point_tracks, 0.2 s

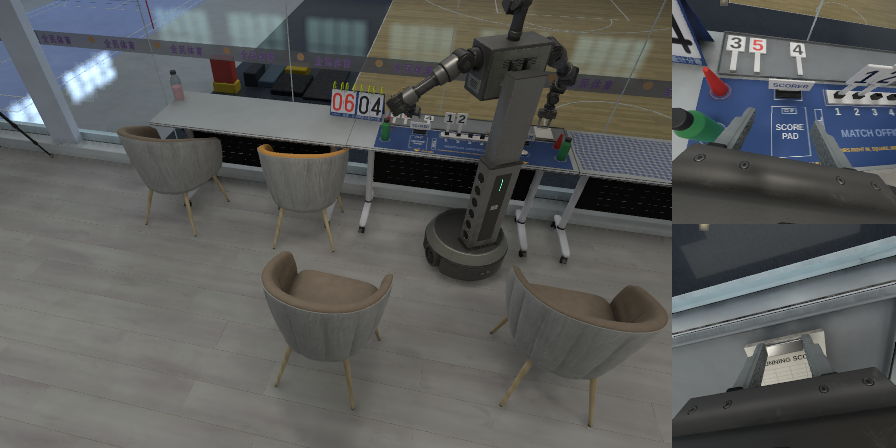R 1438 -680 2982, 0 75 67, 97 15 -17, 49. L 489 -691 2723, 30 9 95, 91 28 -31, 78. Base. Camera 2269, 0 -74 -67
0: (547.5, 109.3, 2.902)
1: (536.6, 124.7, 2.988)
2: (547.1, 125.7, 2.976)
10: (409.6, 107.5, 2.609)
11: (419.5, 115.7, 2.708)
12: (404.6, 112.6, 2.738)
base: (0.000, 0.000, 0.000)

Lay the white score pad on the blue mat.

0: (548.1, 107.1, 2.891)
1: (538.2, 122.7, 2.976)
2: (546.8, 123.5, 2.966)
10: (409.6, 107.5, 2.609)
11: (419.5, 115.6, 2.708)
12: (404.7, 112.6, 2.738)
